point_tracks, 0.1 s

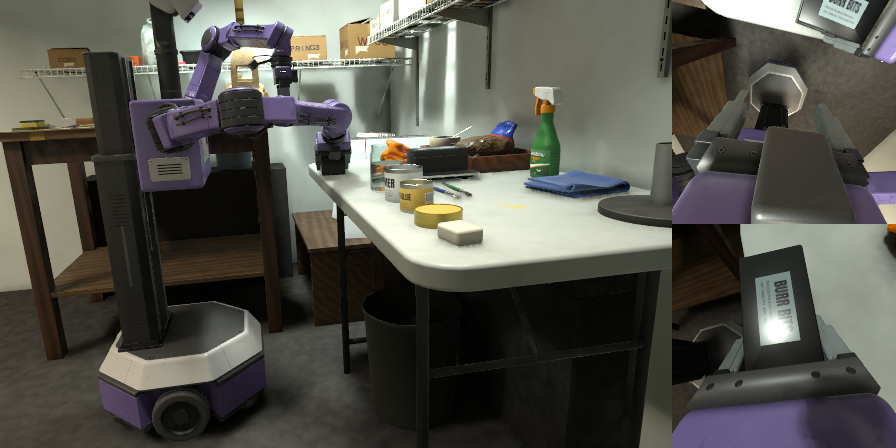R -11 -183 1486, -4 51 86, 100 -6 8, 74. L -159 -356 1511, 4 97 24, 18 23 -96, 94. Camera 952, -4 -97 -24
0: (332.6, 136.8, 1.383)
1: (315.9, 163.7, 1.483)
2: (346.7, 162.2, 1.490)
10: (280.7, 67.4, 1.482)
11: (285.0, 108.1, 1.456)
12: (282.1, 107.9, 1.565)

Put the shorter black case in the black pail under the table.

0: (329.9, 125.0, 1.369)
1: (314.3, 153.0, 1.468)
2: (343.5, 151.6, 1.475)
